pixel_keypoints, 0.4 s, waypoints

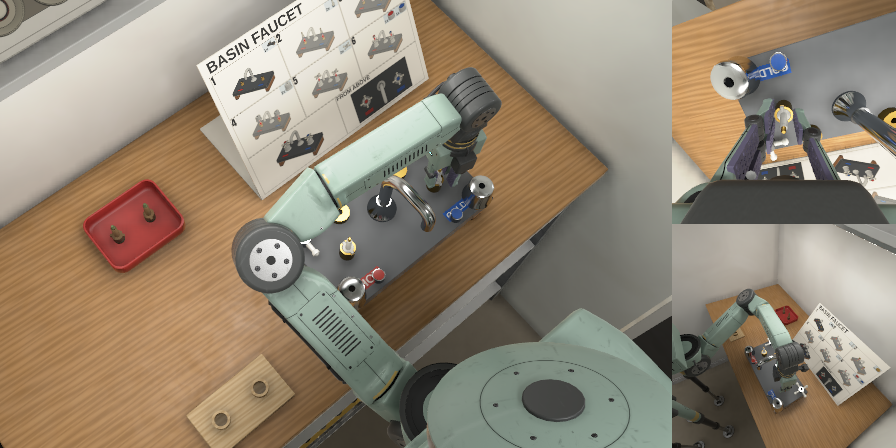R 179 -84 1346, -5 38 92, -91 37 -20, 24. Base. Camera 1328, 5 -38 -92

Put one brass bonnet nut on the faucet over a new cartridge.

R593345503598384505567410500 B500500500
